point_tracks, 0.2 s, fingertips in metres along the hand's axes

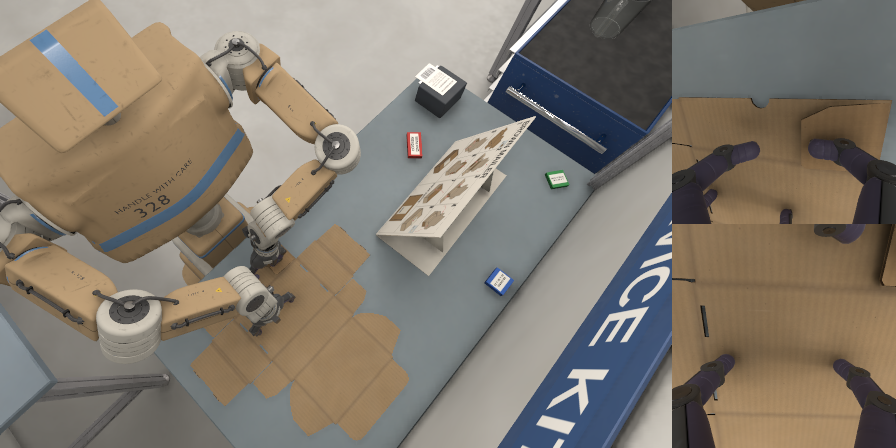R -166 248 1011, 1 35 94, 69 -68 25, 103, tips 0 -60 146, 0 60 147. L -201 135 1055, -18 52 83, 67 -56 49, 44, tips 0 30 130, 0 -30 130. Base. Camera 1049, -1 -36 -93
0: (265.6, 308.3, 0.899)
1: (257.0, 331.4, 0.996)
2: (290.2, 298.1, 1.026)
3 thumb: (0.000, -0.060, 0.146)
4 index: (0.000, 0.060, 0.147)
10: (264.9, 251.2, 0.955)
11: (272.4, 263.9, 1.070)
12: (255.2, 277.9, 1.039)
13 thumb: (0.000, 0.030, 0.130)
14 index: (0.000, -0.030, 0.130)
base: (0.000, 0.000, 0.000)

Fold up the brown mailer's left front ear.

0: (266.1, 308.9, 0.909)
1: (256.8, 332.2, 1.006)
2: (290.8, 298.2, 1.037)
3 thumb: (0.000, -0.060, 0.147)
4 index: (0.000, 0.063, 0.147)
10: (268.2, 244.6, 0.940)
11: (275.4, 258.3, 1.056)
12: (258.0, 272.3, 1.024)
13 thumb: (0.000, 0.031, 0.130)
